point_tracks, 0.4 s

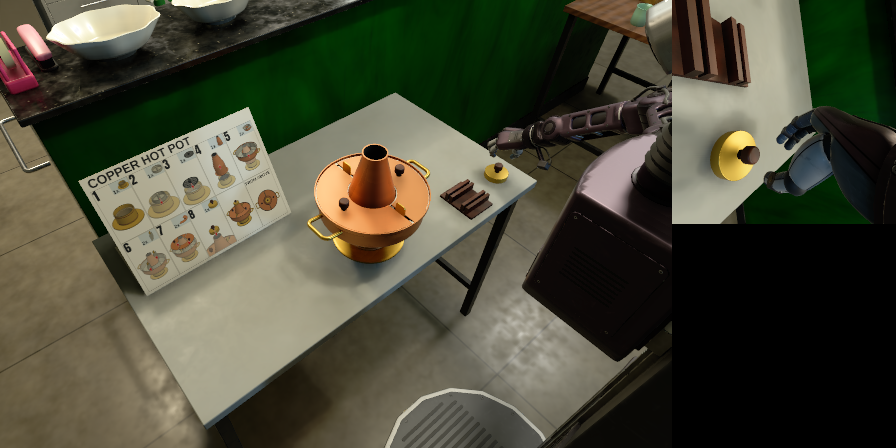R 474 -197 1312, 16 24 96, -94 -25 22, 36, tips 12 15 104, 20 64 105, 5 64 105, -8 34 55, -18 33 50. Base. Camera 1694, 0 -66 -75
0: (511.0, 135.6, 1.197)
1: (512.6, 155.6, 1.306)
2: (492.3, 151.2, 1.318)
3: (0.012, 0.015, 0.104)
4: (0.020, 0.064, 0.105)
5: (0.005, 0.064, 0.105)
6: (-0.008, 0.034, 0.055)
7: (-0.018, 0.033, 0.050)
base: (0.000, 0.000, 0.000)

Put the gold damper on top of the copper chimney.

0: (510.3, 135.8, 1.197)
1: (512.0, 155.8, 1.306)
2: (491.7, 151.5, 1.318)
